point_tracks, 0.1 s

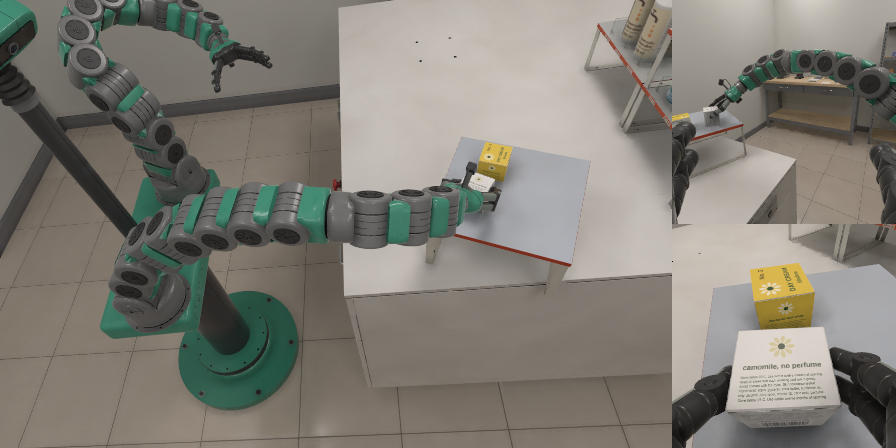R 323 -81 1062, 53 -24 81, 82 38 -43, 62, tips 0 -41 146, 12 39 146, -12 39 146. L -246 -392 1195, 50 69 -52, -85 52 -13, 126, tips 0 75 145, 12 -74 147, -12 -74 147. Camera 1053, -13 -60 -79
0: (457.7, 198.4, 0.964)
1: (457.5, 182.2, 1.079)
2: (491.2, 194.4, 1.044)
3: (0.000, -0.041, 0.146)
4: (0.012, 0.039, 0.146)
5: (-0.012, 0.039, 0.146)
10: (223.7, 50.3, 1.257)
11: (216.4, 86.3, 1.185)
12: (265.2, 59.9, 1.205)
13: (0.000, 0.075, 0.145)
14: (0.012, -0.074, 0.147)
15: (-0.012, -0.074, 0.147)

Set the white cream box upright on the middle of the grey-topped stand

0: (453.0, 208.9, 0.966)
1: (458.6, 185.3, 1.069)
2: (486.4, 195.5, 1.040)
3: (0.000, -0.036, 0.146)
4: (0.012, 0.035, 0.147)
5: (-0.012, 0.035, 0.147)
10: (223.7, 50.3, 1.257)
11: (216.3, 86.3, 1.185)
12: (265.2, 59.9, 1.205)
